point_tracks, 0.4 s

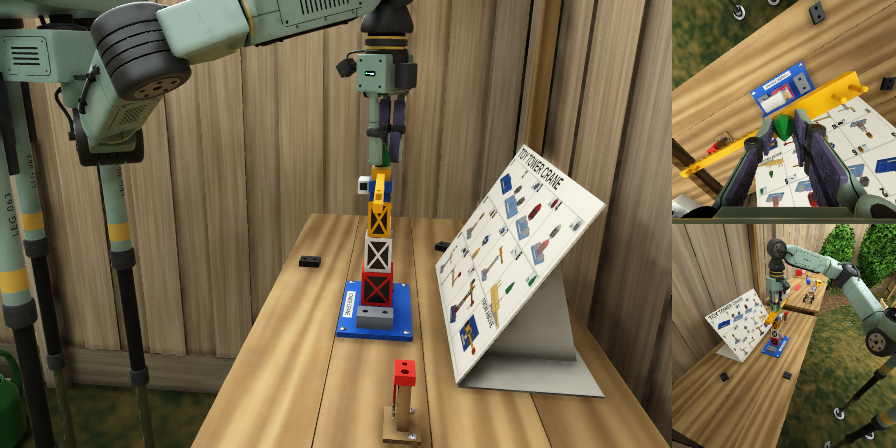R 73 -115 843, -1 95 31, 59 -25 77, 26. Base. Camera 1173, 1 -95 -31
0: (384.2, 72.0, 0.806)
1: (373.6, 152.7, 0.826)
2: (388.7, 148.6, 0.861)
base: (0.000, 0.000, 0.000)

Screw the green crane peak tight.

0: (384.8, 74.2, 0.807)
1: (369.2, 152.4, 0.845)
2: (394.4, 152.8, 0.843)
